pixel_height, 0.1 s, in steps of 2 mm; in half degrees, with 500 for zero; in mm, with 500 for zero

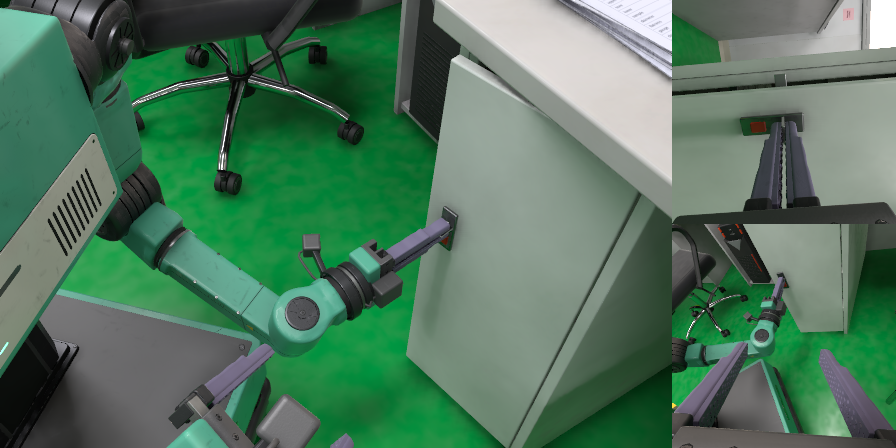R -32 459 211, 29 63 72, 67 41 -62, 80. L 131 660 548, 79 0 61, -1 -100 1, 3. Camera 1111, -1 76 65, 100 1 0

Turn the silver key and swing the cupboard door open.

R296403327500500500500 L421248226499510499497
